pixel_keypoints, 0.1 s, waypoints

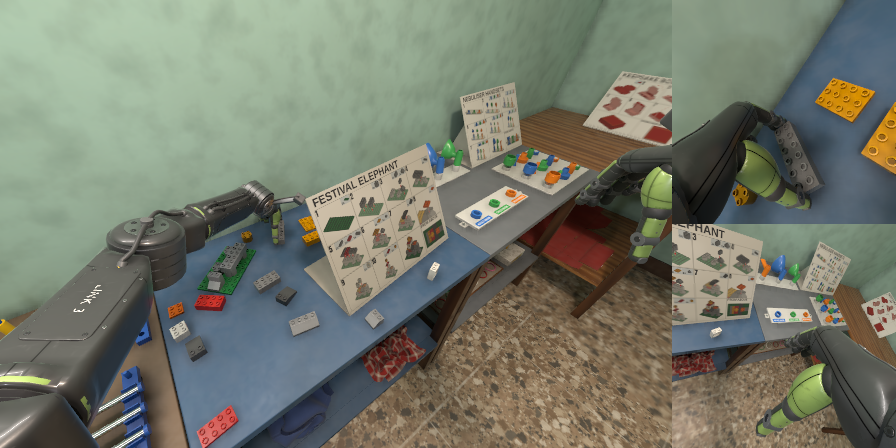R 375 -2 373, 0 77 64, 16 -64 76, 96, tips 15 -12 123, 21 106 124, 4 106 125, -13 107 122, -28 104 102. L -188 15 866, 0 76 65, 12 65 -75, 95, tips 15 10 123, 24 -99 126, 7 -102 125, -10 -40 66, -21 -39 60. Base. Camera 596, 0 -76 -65

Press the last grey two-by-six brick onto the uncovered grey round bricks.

R841369501798541503749460501 L435459501439521508441491492t501474504i499506502m500510501r500500497l500500497 B500500500
